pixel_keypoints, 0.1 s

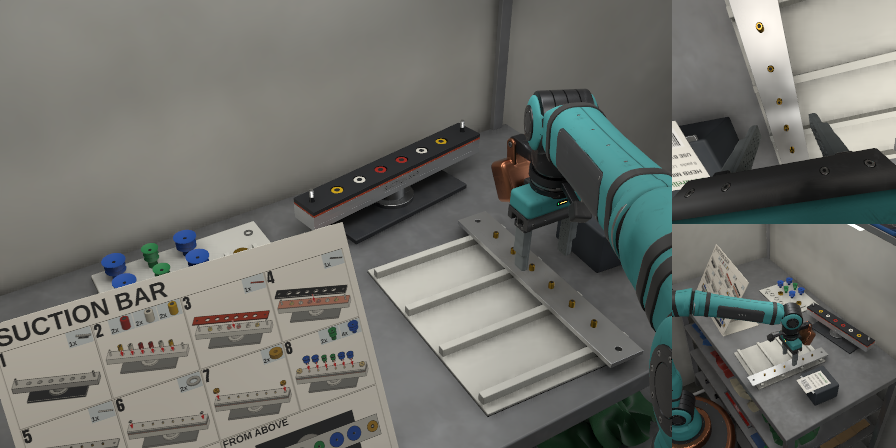R 309 43 1235, 4 81 59, -90 28 -33, 68. Base. Camera 849, -4 -81 -59

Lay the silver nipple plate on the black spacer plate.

R714449504728536503681562503 B500500500
